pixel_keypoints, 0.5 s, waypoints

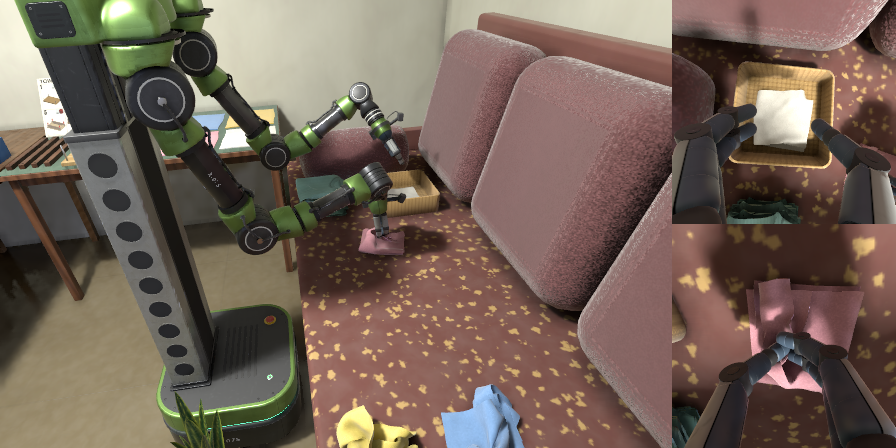R 145 23 1262, 19 81 56, 3 56 -83, 0, tips 0 -2 145, 12 1 145, -12 10 148. L 213 -236 1385, 54 66 52, 15 53 -83, 60, tips 0 39 145, 12 -38 146, -12 -38 146. Base. Camera 1454, -5 -84 -55

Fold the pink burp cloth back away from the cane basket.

R540455465t500526483i500483490m500474487 L544356500563405497557389503t500500500i500500500m500500500 B500500500
